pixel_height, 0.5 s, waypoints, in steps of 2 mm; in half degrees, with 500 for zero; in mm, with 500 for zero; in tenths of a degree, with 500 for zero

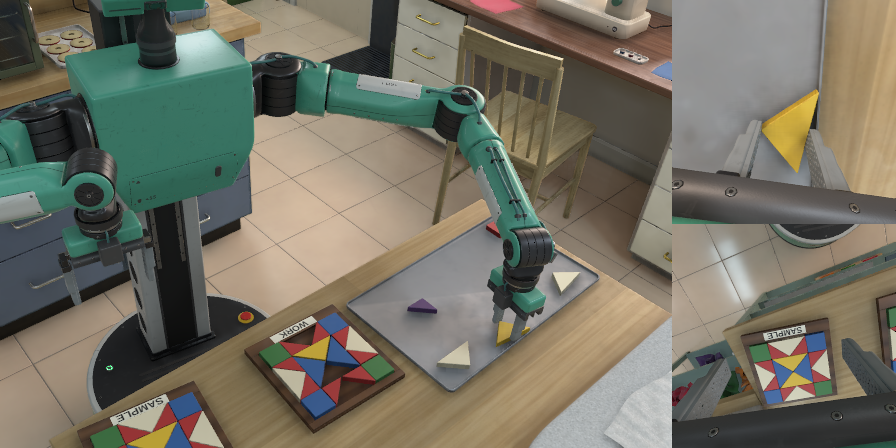R -334 811 856, 0 100 0, 86 0 50, 110. L 385 1047 1013, -1 100 0, 51 1 -86, 44. Base. Camera 1853, 2 62 79, 100 -4 0

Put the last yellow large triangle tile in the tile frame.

R112283521 L506320410500499500495 B500500500
